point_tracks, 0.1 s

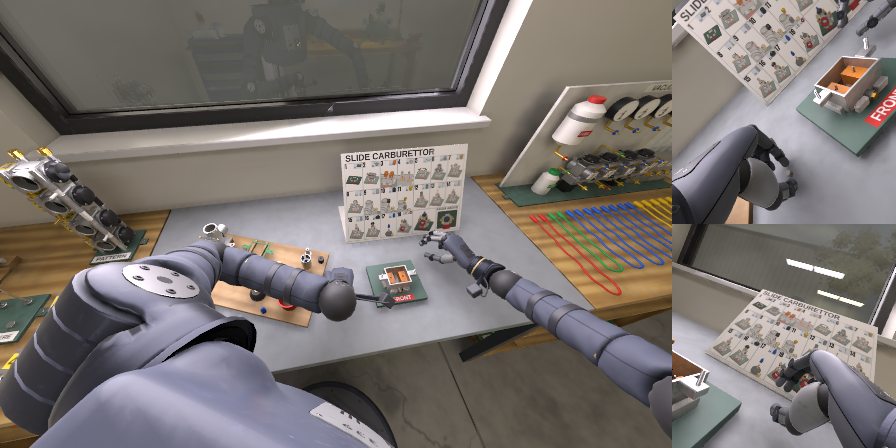R 288 79 715, -52 13 85, -24 -97 1, 23, tips 15 28 124, 23 65 125, 6 66 125, -10 41 66, -22 39 59. L 25 202 648, 0 67 74, -7 74 -67, 9, tips 15 -29 124, 15 -63 125, 6 -44 74, -10 -40 66, -22 -39 60. Base. Head 32 48. Camera 632, 0 -67 -74
0: (462.8, 246.1, 0.613)
1: (426.9, 254.4, 0.715)
2: (423.7, 241.3, 0.715)
3: (0.015, 0.028, 0.124)
4: (0.023, 0.065, 0.125)
5: (0.006, 0.066, 0.125)
6: (-0.010, 0.041, 0.066)
7: (-0.022, 0.039, 0.059)
10: (345.2, 272.0, 0.559)
11: (343.6, 297.8, 0.639)
12: (344.0, 288.2, 0.658)
13: (0.015, -0.029, 0.124)
14: (0.015, -0.063, 0.125)
15: (0.006, -0.044, 0.074)
16: (-0.010, -0.040, 0.066)
17: (-0.022, -0.039, 0.060)
base: (0.000, 0.000, 0.000)
head: (0.566, 0.838)

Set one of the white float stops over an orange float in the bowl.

0: (462.8, 246.1, 0.614)
1: (426.9, 254.4, 0.715)
2: (423.6, 241.3, 0.716)
5: (0.006, 0.065, 0.125)
7: (-0.021, 0.039, 0.059)
10: (345.1, 272.2, 0.560)
11: (343.5, 297.6, 0.641)
12: (343.8, 289.0, 0.658)
13: (0.015, -0.033, 0.124)
14: (0.015, -0.060, 0.125)
17: (-0.021, -0.039, 0.059)
